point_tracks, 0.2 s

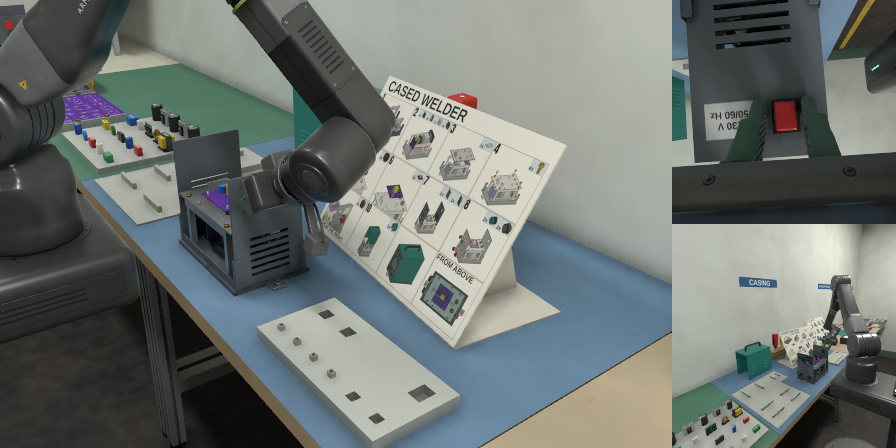R -112 -33 948, -48 17 86, -83 25 -51, 28. Base. Camera 1339, 0 -90 -44
0: (292.4, 181.3, 0.845)
1: (272.1, 196.6, 0.960)
2: (242.4, 204.3, 0.936)
base: (0.000, 0.000, 0.000)

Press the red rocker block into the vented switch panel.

0: (292.2, 182.3, 0.844)
1: (271.9, 197.2, 0.960)
2: (242.2, 205.0, 0.936)
